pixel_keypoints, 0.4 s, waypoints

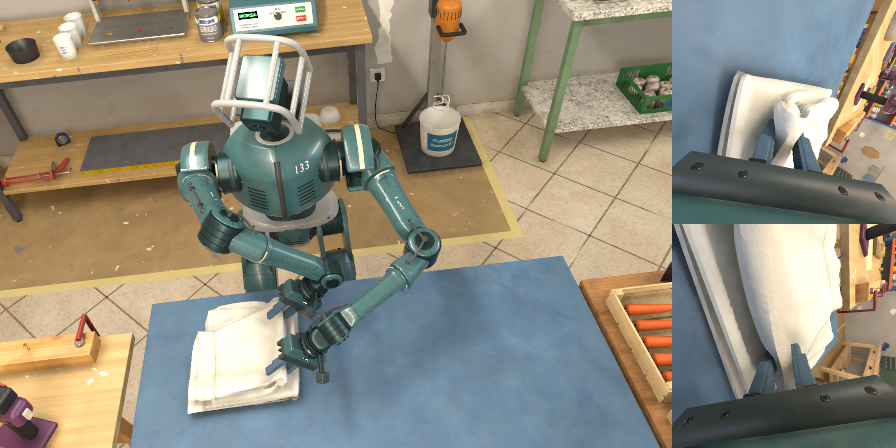R -160 244 1502, -70 58 41, -69 -42 -59, 21. L -149 361 1387, -70 58 42, -70 -41 -59, 22. Base. Camera 1289, -6 -70 -72

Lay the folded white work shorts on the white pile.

R468599498445639500430630496 L470682497428714495445722500 B500500500
